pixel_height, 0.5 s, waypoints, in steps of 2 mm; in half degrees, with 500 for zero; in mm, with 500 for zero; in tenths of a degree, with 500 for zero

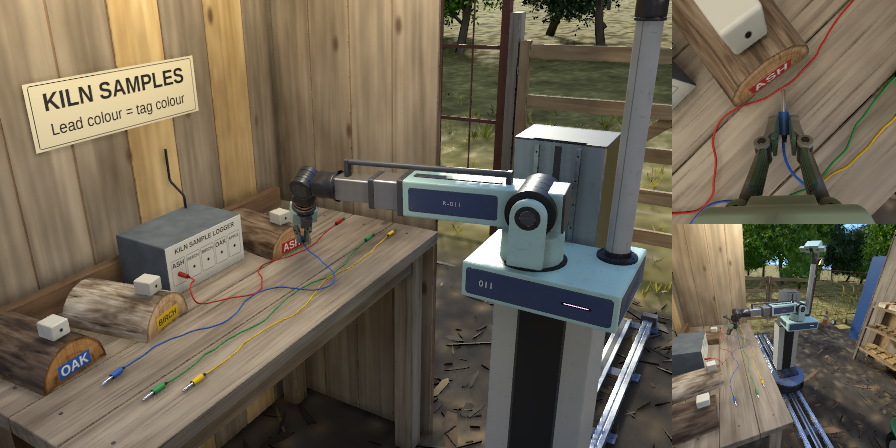R -126 735 1745, -11 88 46, 97 -1 23, 13. Base. Camera 1680, -1 37 93, 100 4 0

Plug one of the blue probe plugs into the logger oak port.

R253253468500429500487
